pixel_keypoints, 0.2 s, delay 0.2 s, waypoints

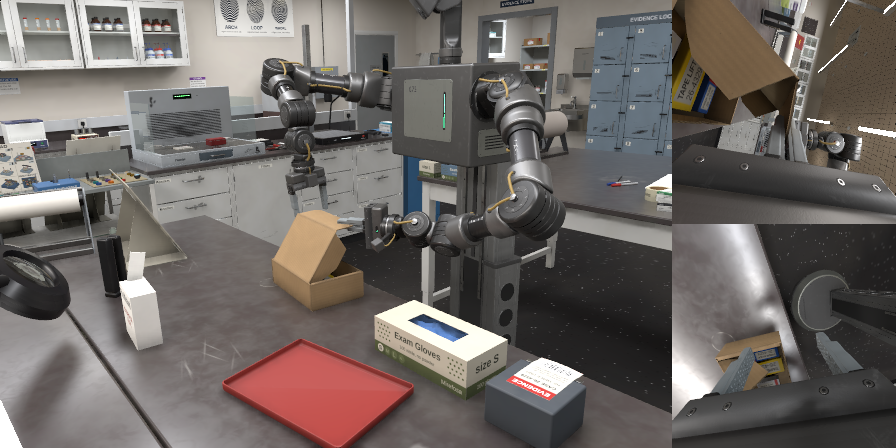R -75 -44 1597, 15 94 30, 84 -28 47, 87. L 18 -1 1389, -89 -8 45, -7 -95 -30, 2. Base. Camera 582, -4 -96 -28

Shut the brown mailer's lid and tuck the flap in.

R447411479442481475478456480 L553529516515497512510528513 B500500500
